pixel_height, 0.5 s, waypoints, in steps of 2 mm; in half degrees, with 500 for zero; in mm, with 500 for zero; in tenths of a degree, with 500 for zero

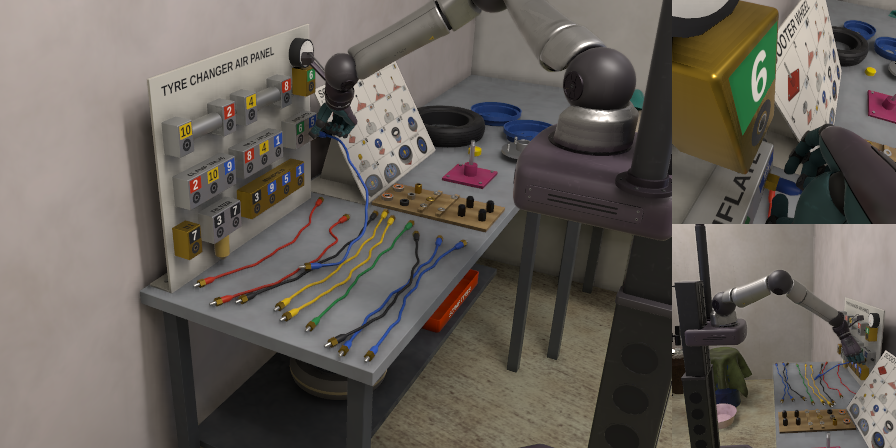R -37 625 1710, -48 87 10, 50 17 85, 12, tips 18 28 106, 17 66 108, 6 43 73, -10 40 64, -22 39 57. Base. Camera 1616, 0 45 89, 100 -1 0

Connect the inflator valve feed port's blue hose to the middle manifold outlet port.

R328134503500499500499t500500500i500500500m500501501r500500502l500500503 B500500500
